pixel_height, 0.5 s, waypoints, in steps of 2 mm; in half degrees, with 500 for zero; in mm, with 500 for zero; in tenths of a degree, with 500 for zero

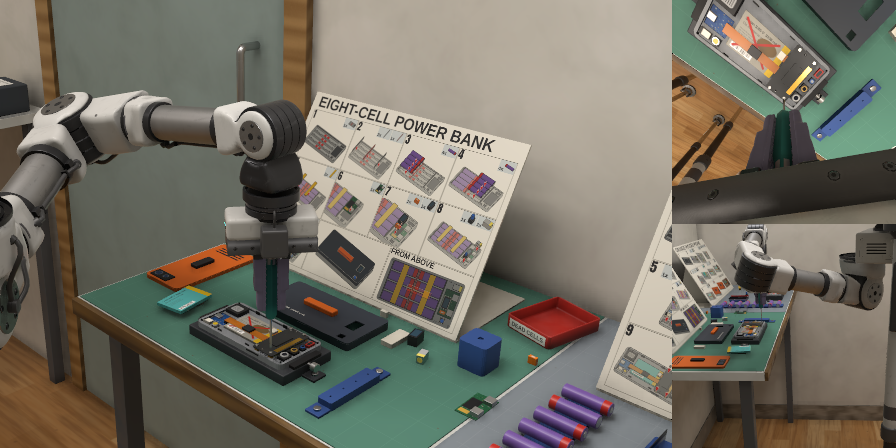R -67 507 975, 0 100 0, 98 0 18, 14. Base. Camera 1466, 1 38 92, 100 -3 0

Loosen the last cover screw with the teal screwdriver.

R270298479500637500486 B500500500
